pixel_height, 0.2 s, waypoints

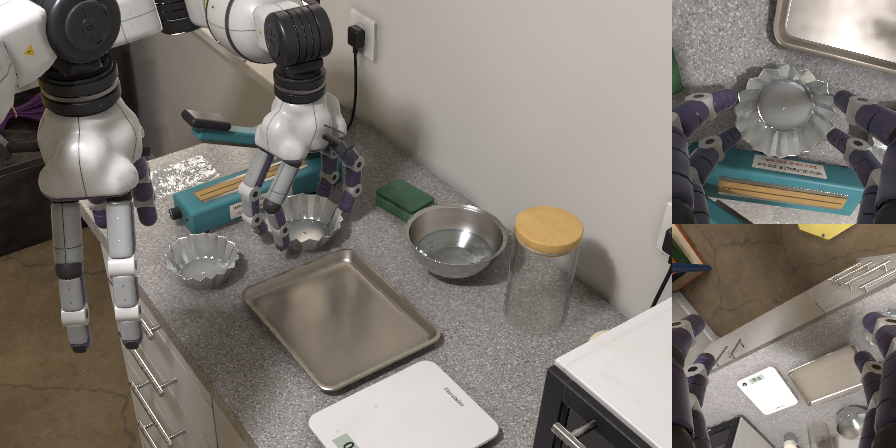R -279 716 876, 0 100 0, -9 0 100, 202, tips 29 -117 235, 29 116 235, -29 116 235, -29 -116 235. L -63 937 1296, 0 100 0, -71 0 -70, 126, tips 29 77 234, 29 -74 235, -29 -75 234, -29 77 234. Camera 987, 0 60 80, 100 1 0

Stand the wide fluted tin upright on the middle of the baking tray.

R115266271i500500500m500500500 L303209056500500500485t500496500i500507500m500508500r500491500
